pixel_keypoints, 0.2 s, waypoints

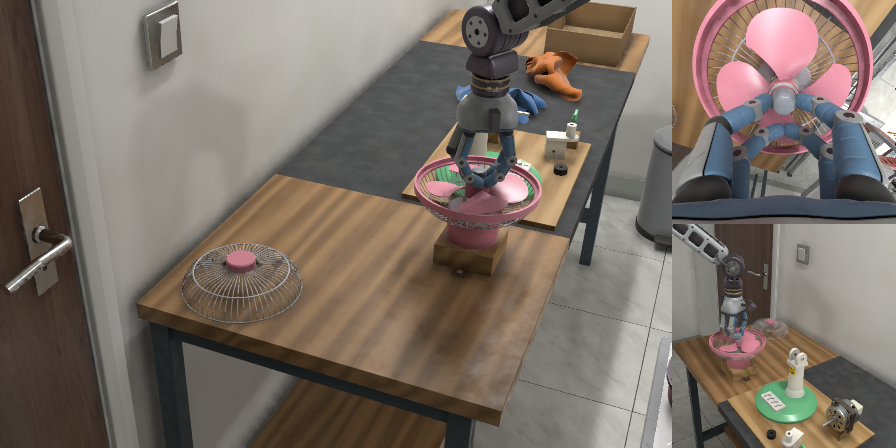R 238 -78 1414, 0 86 51, 100 -4 7, 22, tips 19 -19 147, 18 19 147, -18 5 142, -18 -6 142. Camera 830, 1 -86 -52

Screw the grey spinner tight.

R649326499629428499658426500t500499499i500500500m500500499r500500500
